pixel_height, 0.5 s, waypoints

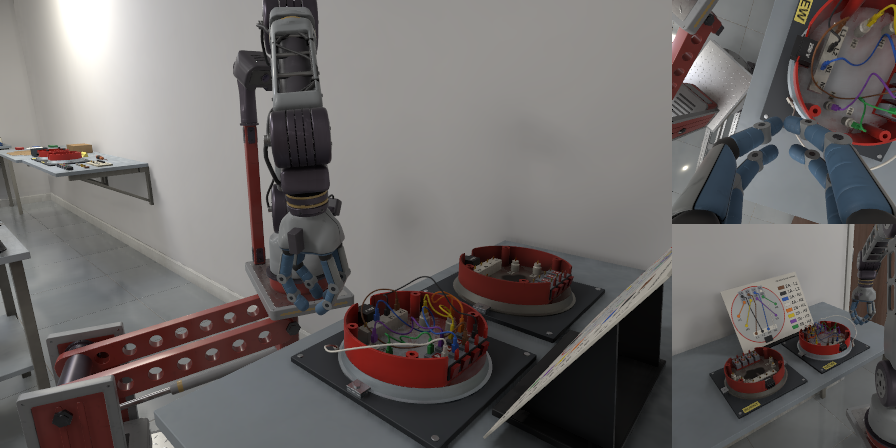R -35 296 632, 5 99 14, 91 1 -42, 0, tips 18 -8 146, 18 8 147, -18 13 146, -18 -15 146. Base. Camera 414, -1 27 96, 100 2 0

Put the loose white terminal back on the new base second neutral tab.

R305324068499494501501i500500500m500500500r500500500 B500500500
